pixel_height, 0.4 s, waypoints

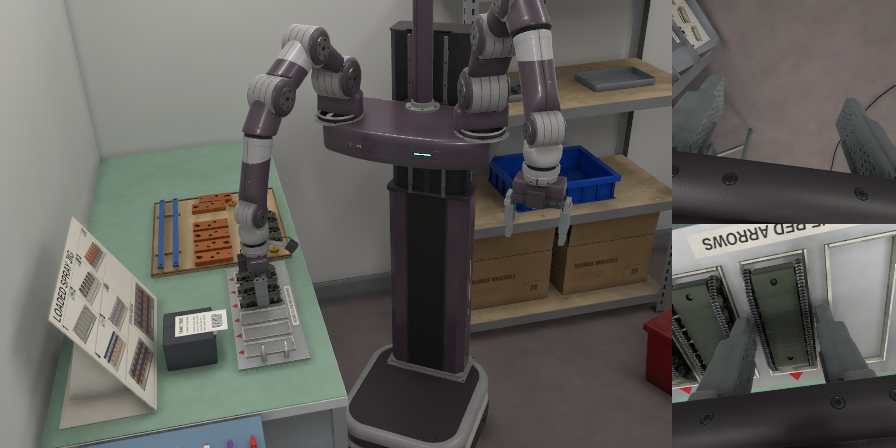R -237 998 1489, 0 100 1, 20 0 -98, 50. L 362 738 1275, 0 100 0, 91 0 -42, 94. Base. Camera 1031, -3 48 88, 100 5 0

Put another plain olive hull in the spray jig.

R259281063500500500500 L534232292500500500500 B500500500
